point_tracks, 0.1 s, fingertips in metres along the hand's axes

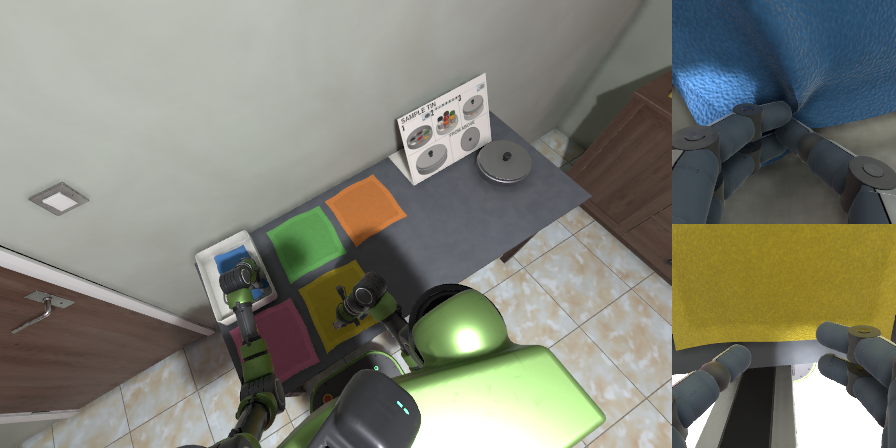R 54 312 1075, 10 45 89, 86 -49 15, 43, tips 0 -30 145, 12 29 146, -12 29 146. L -299 216 1251, 10 45 89, -10 -88 46, 0, tips 0 3 145, 12 -4 146, -12 -4 147. Base. Camera 1980, -10 -45 -89
0: (348.9, 310.0, 0.968)
1: (343.2, 322.9, 1.070)
2: (359.4, 312.8, 1.079)
3 thumb: (0.000, -0.030, 0.145)
4 index: (0.012, 0.029, 0.146)
5 middle: (-0.012, 0.029, 0.146)
10: (246.3, 269.3, 1.145)
11: (257.0, 277.0, 1.256)
12: (256.9, 282.0, 1.246)
13 thumb: (0.000, 0.003, 0.145)
14 index: (0.012, -0.004, 0.146)
15 middle: (-0.012, -0.004, 0.147)
base: (0.000, 0.000, 0.000)

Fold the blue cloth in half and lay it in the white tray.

3 thumb: (0.000, -0.031, 0.145)
10: (246.2, 269.3, 1.144)
11: (257.0, 277.0, 1.255)
12: (256.9, 282.1, 1.246)
13 thumb: (0.000, -0.010, 0.139)
14 index: (0.012, 0.005, 0.142)
15 middle: (-0.012, 0.007, 0.142)
